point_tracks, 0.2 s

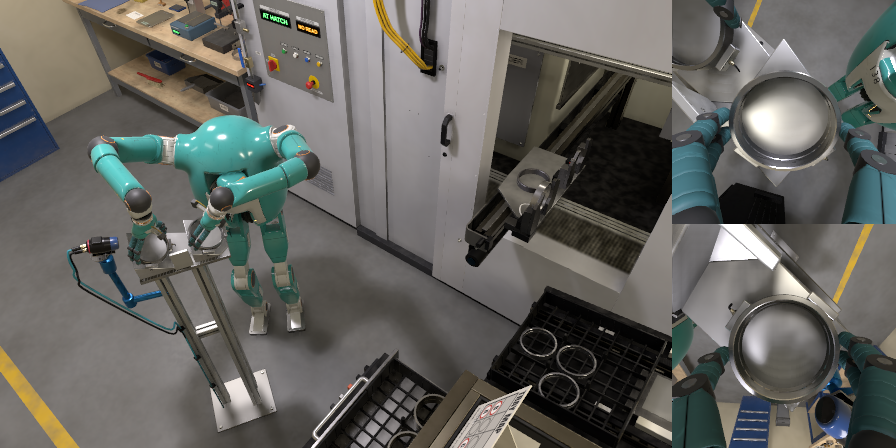R -607 69 1680, -15 58 80, -48 66 -57, 117, tips 0 -68 146, 12 66 147, -12 66 147. L -432 26 1721, -40 43 81, 47 -66 58, 117, tips 0 68 146, 12 -66 147, -12 -66 147. Base. Camera 2363, -9 -69 -72
0: (143.1, 222.7, 1.584)
1: (162.7, 230.0, 1.720)
2: (133.7, 258.9, 1.641)
3: (0.000, -0.068, 0.146)
4: (0.012, 0.066, 0.147)
5: (-0.012, 0.066, 0.147)
10: (213.0, 215.0, 1.624)
11: (217.8, 217.5, 1.761)
12: (192.4, 244.9, 1.681)
13: (0.000, 0.068, 0.146)
14: (0.012, -0.066, 0.147)
15: (-0.012, -0.066, 0.147)
base: (0.000, 0.000, 0.000)

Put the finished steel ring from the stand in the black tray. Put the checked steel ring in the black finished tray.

0: (143.1, 222.7, 1.584)
1: (160.7, 231.9, 1.714)
2: (135.8, 256.7, 1.646)
3: (0.000, -0.027, 0.148)
4: (0.012, 0.036, 0.151)
5: (-0.012, 0.036, 0.151)
10: (212.9, 215.1, 1.623)
11: (216.0, 219.4, 1.754)
12: (194.2, 242.9, 1.686)
13: (0.000, 0.028, 0.149)
14: (0.012, -0.037, 0.152)
15: (-0.012, -0.036, 0.152)
